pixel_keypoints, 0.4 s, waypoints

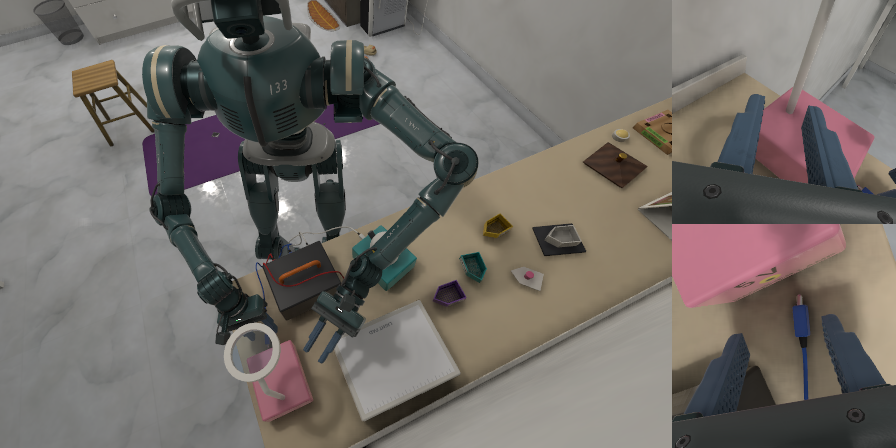R -193 283 895, 37 68 63, -92 35 16, 56. L -44 282 752, -53 84 -12, -82 -47 33, 30. Base. Camera 962, -6 -51 -86

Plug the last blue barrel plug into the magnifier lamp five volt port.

R404640532437664537421672534 L508619500 B500500500
